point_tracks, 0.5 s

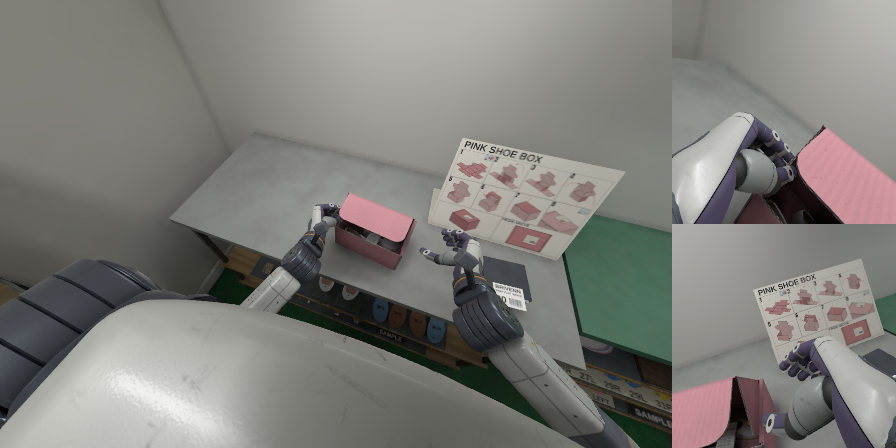R 244 47 545, -36 -21 91, 83 -51 22, 58, tips 15 10 125, 21 83 125, 4 83 125, -12 84 122, -28 86 109. L 18 -33 673, 75 -19 63, 53 75 -41, 0, tips 15 -40 125, 20 -56 126, 5 -54 125, -13 -56 120, -27 -59 109. Base. Head 21 56. Camera 1534, 0 -57 -83
0: (482.9, 259.9, 0.436)
1: (423.5, 250.8, 0.536)
2: (446.9, 233.9, 0.553)
3: (0.015, 0.010, 0.125)
4: (0.021, 0.083, 0.125)
5: (0.004, 0.083, 0.125)
6: (-0.012, 0.084, 0.122)
7: (-0.028, 0.086, 0.109)
10: (307.7, 219.3, 0.597)
11: (342.7, 214.6, 0.669)
12: (339.0, 209.7, 0.677)
13: (0.015, -0.040, 0.125)
14: (0.020, -0.056, 0.126)
15: (0.005, -0.054, 0.125)
16: (-0.013, -0.056, 0.120)
17: (-0.027, -0.059, 0.109)
base: (0.000, 0.000, 0.000)
head: (0.359, 0.971)

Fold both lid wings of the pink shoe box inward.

0: (481.4, 204.1, 0.438)
1: (424.2, 231.5, 0.517)
2: (432.5, 208.0, 0.556)
5: (0.004, 0.082, 0.125)
10: (308.1, 219.4, 0.600)
11: (342.9, 215.2, 0.671)
12: (339.4, 210.3, 0.680)
13: (0.017, -0.056, 0.118)
14: (0.020, -0.044, 0.121)
15: (0.005, -0.052, 0.124)
16: (-0.013, -0.055, 0.121)
17: (-0.027, -0.058, 0.109)
